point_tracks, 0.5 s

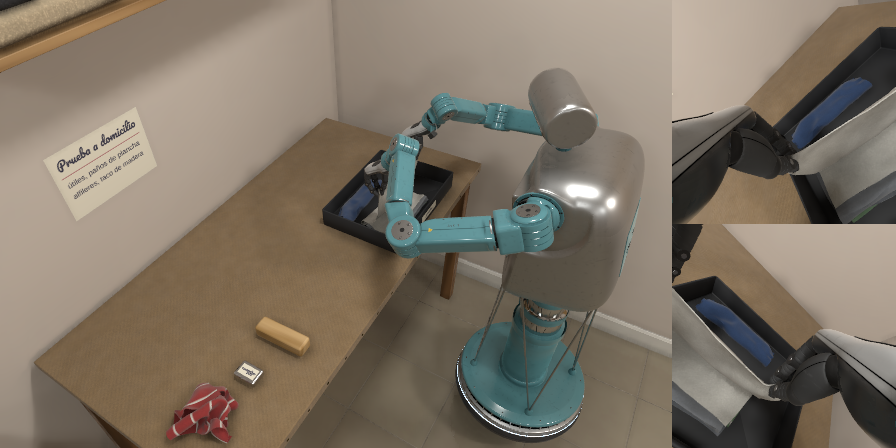R 265 -235 1725, 12 76 64, -83 -28 49, 0, tips 15 37 125, 22 49 125, 4 49 126. L 138 -107 1615, 12 76 64, 83 28 -48, 0, tips 16 -39 125, 22 -53 126, 4 -49 126. Base. Camera 2006, -6 -73 -68
0: (411.1, 123.8, 1.648)
1: (414.7, 155.3, 1.720)
2: (409.5, 154.1, 1.730)
3: (0.015, 0.037, 0.125)
4: (0.022, 0.049, 0.125)
5: (0.004, 0.049, 0.126)
10: (375.5, 158.3, 1.538)
11: (380.7, 190.5, 1.610)
12: (375.3, 189.0, 1.619)
13: (0.016, -0.039, 0.125)
14: (0.022, -0.053, 0.126)
15: (0.004, -0.049, 0.126)
base: (0.000, 0.000, 0.000)

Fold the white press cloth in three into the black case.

0: (416.0, 133.4, 1.659)
1: (420.8, 164.5, 1.728)
2: (415.5, 163.5, 1.738)
3: (0.016, 0.054, 0.120)
4: (0.020, 0.040, 0.122)
5: (0.005, 0.043, 0.123)
10: (381.5, 168.3, 1.549)
11: (388.0, 200.1, 1.618)
12: (382.6, 198.8, 1.628)
13: (0.017, -0.057, 0.119)
14: (0.020, -0.040, 0.121)
15: (0.005, -0.045, 0.123)
